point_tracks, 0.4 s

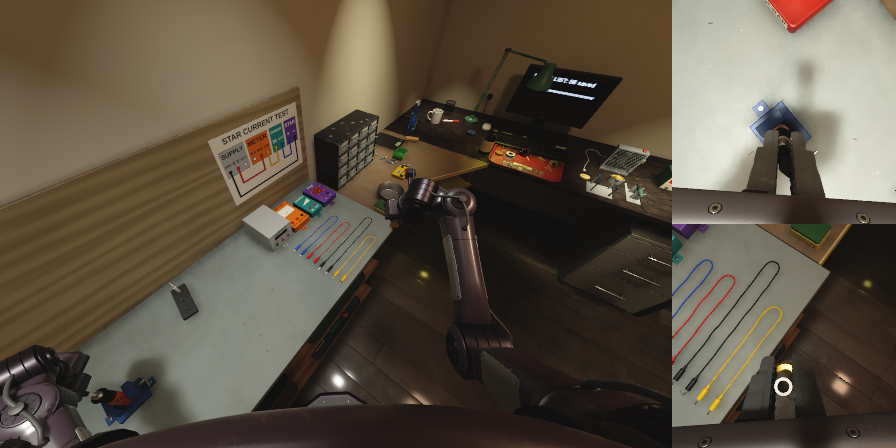R 193 -21 737, -3 22 98, 100 -4 4, 13. L -586 383 517, -33 66 68, -15 -74 65, 9. Base. Camera 822, 0 -66 -75
0: (407.4, 205.7, 0.620)
1: (389.8, 216.8, 0.737)
2: (399.8, 216.4, 0.738)
10: (48.1, 382.8, 0.435)
11: (79.4, 385.0, 0.526)
12: (71.8, 400.7, 0.507)
base: (0.000, 0.000, 0.000)

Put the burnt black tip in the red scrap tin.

0: (407.7, 205.8, 0.620)
1: (392.0, 216.7, 0.737)
2: (398.2, 216.5, 0.738)
10: (16.9, 382.1, 0.405)
11: (54.0, 386.0, 0.493)
12: (47.3, 397.6, 0.480)
